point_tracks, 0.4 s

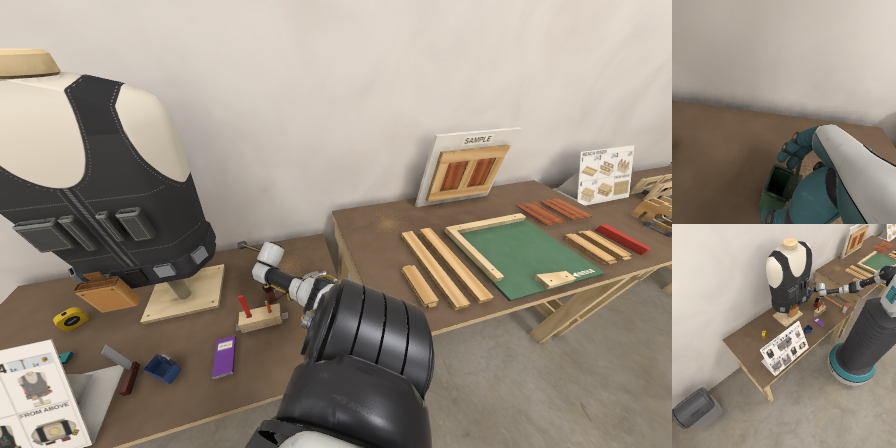R -308 163 951, -42 69 60, 6 -63 77, 52, tips 15 13 125, 24 81 126, 6 80 125, -10 40 67, -22 39 60. Base. Head -75 39. Camera 802, 1 -77 -63
0: (269.4, 243.6, 0.880)
1: (259.9, 268.2, 0.923)
2: (265.1, 255.2, 0.979)
3: (0.015, 0.013, 0.125)
4: (0.024, 0.081, 0.126)
5: (0.006, 0.080, 0.125)
6: (-0.010, 0.040, 0.067)
7: (-0.022, 0.039, 0.060)
base: (0.000, 0.000, 0.000)
head: (-1.310, 0.681)

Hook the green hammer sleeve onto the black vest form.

0: (269.4, 243.7, 0.880)
1: (260.3, 267.2, 0.928)
2: (264.7, 256.2, 0.975)
3: (0.015, 0.019, 0.125)
4: (0.024, 0.074, 0.126)
5: (0.006, 0.074, 0.125)
7: (-0.021, 0.039, 0.060)
